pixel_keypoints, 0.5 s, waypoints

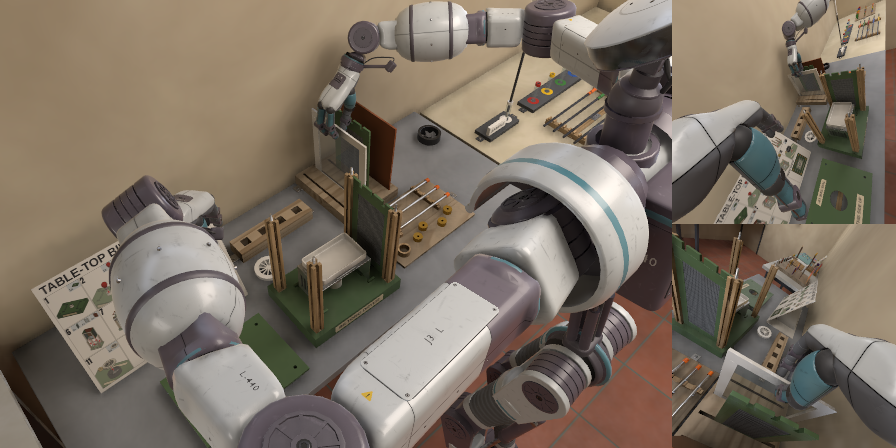R 5 -260 1578, 2 66 75, -75 50 -43, 12, tips 21 42 153, 30 75 154, 6 74 155. L -238 45 1044, 1 66 75, -6 75 -66, 119, tips 22 14 152, 30 -130 154, 6 -130 154. Base. Camera 1241, 0 -66 -75

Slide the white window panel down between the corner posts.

R500303500504355499497360501t500502500i500492500m500496499 L356468500 B500500500
